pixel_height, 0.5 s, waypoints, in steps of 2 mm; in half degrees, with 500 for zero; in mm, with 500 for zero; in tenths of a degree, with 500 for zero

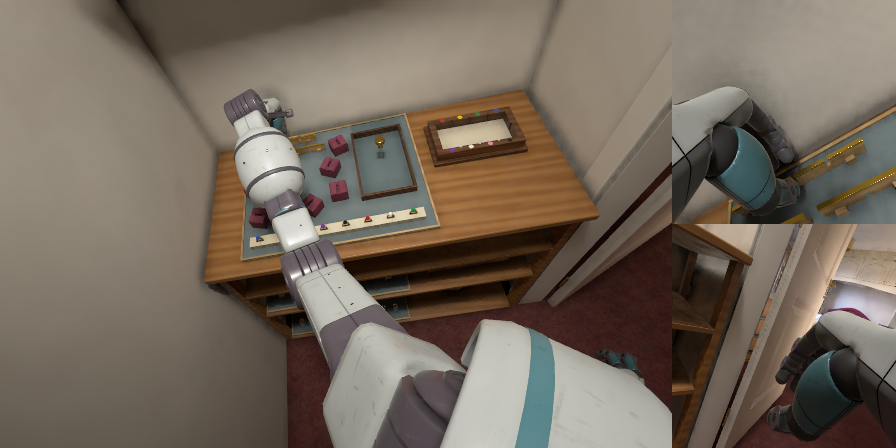R 463 980 150, 18 82 54, 57 -53 62, 30, tips 21 33 154, 30 83 155, 6 83 154. L -308 732 824, 0 99 10, 10 10 -99, 22, tips 21 -37 153, 30 -79 155, 6 -80 155. Base. Camera 1604, -15 83 53, 98 18 0

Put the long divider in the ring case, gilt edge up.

R598366312t500500500i500500500m500500500 L285139419500500501481t500491500i500510500m500512500 B500500500
